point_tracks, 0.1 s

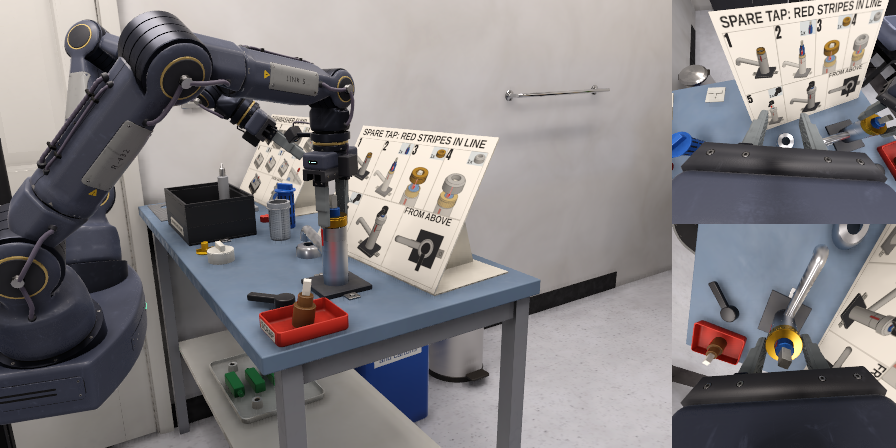R -5 -14 973, 3 96 27, 54 -24 81, 49. L -83 -156 1154, 79 56 26, 13 25 -96, 44. Base. Camera 377, -4 -96 -26
0: (329.8, 148.9, 0.941)
1: (321.6, 219.7, 0.945)
2: (342.3, 210.8, 1.001)
10: (250.3, 116.3, 1.124)
11: (297.4, 152.5, 1.124)
12: (295.5, 148.7, 1.185)
base: (0.000, 0.000, 0.000)

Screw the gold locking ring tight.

0: (329.7, 149.2, 0.942)
1: (317.7, 218.0, 0.959)
2: (346.0, 212.9, 0.988)
10: (250.3, 116.4, 1.124)
11: (297.4, 152.6, 1.124)
12: (295.5, 148.8, 1.185)
